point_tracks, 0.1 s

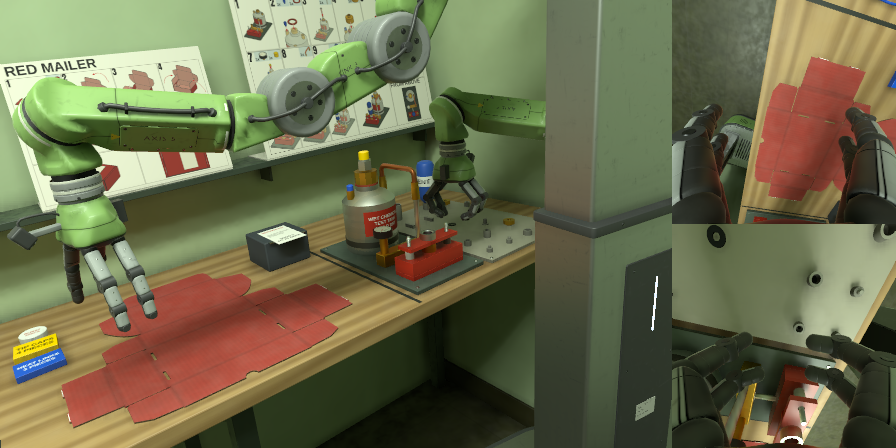R 284 -17 1180, 12 94 31, 76 11 -64, 52, tips 19 -40 141, 18 29 131, -18 29 131, -18 -29 131. L -309 107 687, 12 94 31, -73 -13 67, 126, tips 18 74 147, 18 -74 147, -18 -74 147, -18 74 147. Base. Camera 458, -12 -94 -31
0: (452.6, 166.3, 1.143)
1: (441.4, 214.4, 1.203)
2: (469.4, 217.5, 1.157)
3: (0.019, -0.040, 0.141)
4: (0.018, 0.029, 0.131)
5: (-0.018, 0.029, 0.131)
6: (-0.018, -0.029, 0.131)
10: (86.5, 218.5, 0.650)
11: (89.3, 289.2, 0.736)
12: (135.2, 314.1, 0.638)
13: (0.018, 0.074, 0.147)
14: (0.018, -0.074, 0.147)
15: (-0.018, -0.074, 0.147)
16: (-0.018, 0.074, 0.147)
base: (0.000, 0.000, 0.000)

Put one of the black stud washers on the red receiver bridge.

0: (449.6, 166.6, 1.185)
1: (440.6, 213.5, 1.240)
2: (463.5, 215.4, 1.206)
3: (0.019, -0.029, 0.130)
4: (0.018, 0.025, 0.131)
5: (-0.018, 0.026, 0.131)
6: (-0.018, -0.025, 0.131)
10: (86.6, 218.4, 0.650)
11: (89.4, 289.1, 0.736)
12: (135.2, 314.0, 0.638)
